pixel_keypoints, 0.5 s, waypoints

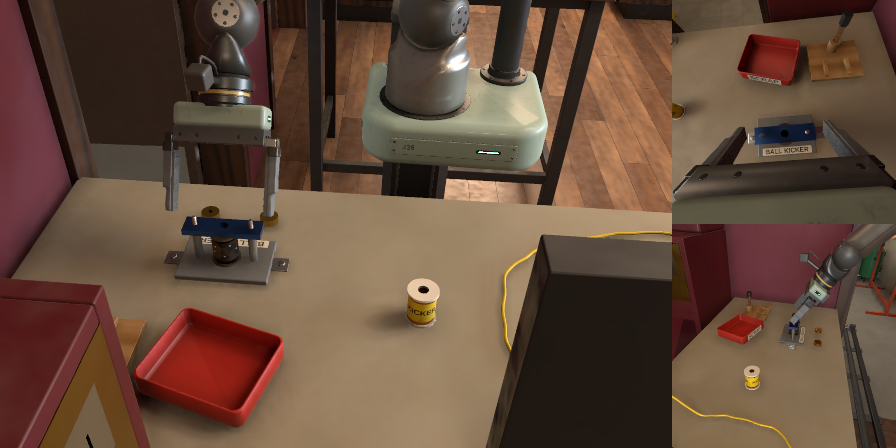R -143 -25 831, -6 99 10, -100 -6 7, 110. Camera 601, 1 -78 -63

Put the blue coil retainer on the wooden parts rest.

R391356524438503524337494523
